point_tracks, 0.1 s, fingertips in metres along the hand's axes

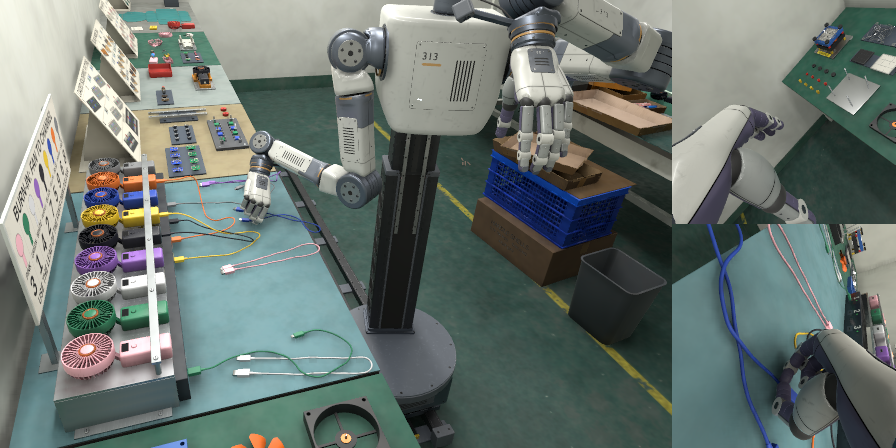R -244 -7 1458, -44 82 37, 32 52 -79, 0, tips 18 41 106, 19 52 108, 7 45 63, -10 43 56, -22 42 51. L 262 -115 747, -5 84 54, -4 -54 84, 96, tips 15 12 123, 21 -106 124, 4 -106 125, -13 -107 122, -28 -104 102. Base. Camera 791, 5 -84 -54
0: (266.3, 185.3, 1.414)
1: (249.3, 218.9, 1.466)
2: (250.7, 222.5, 1.450)
3 thumb: (0.018, 0.041, 0.106)
4 index: (0.019, 0.052, 0.108)
5 middle: (0.007, 0.045, 0.063)
6 ring: (-0.010, 0.043, 0.056)
7 little: (-0.022, 0.042, 0.051)
10: (534.4, 62.7, 0.682)
11: (500.7, 129.9, 0.796)
12: (527.4, 162.6, 0.698)
13 thumb: (0.015, 0.012, 0.123)
14 index: (0.021, -0.106, 0.124)
15 middle: (0.004, -0.106, 0.125)
16 ring: (-0.013, -0.107, 0.122)
17 little: (-0.028, -0.104, 0.102)
base: (0.000, 0.000, 0.000)

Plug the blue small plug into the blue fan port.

0: (266.8, 186.3, 1.416)
1: (250.1, 219.9, 1.468)
2: (251.4, 223.5, 1.452)
3 thumb: (0.019, 0.050, 0.101)
4 index: (0.021, 0.044, 0.103)
5 middle: (0.007, 0.045, 0.062)
10: (534.3, 62.8, 0.682)
11: (500.6, 130.0, 0.796)
12: (527.3, 162.6, 0.698)
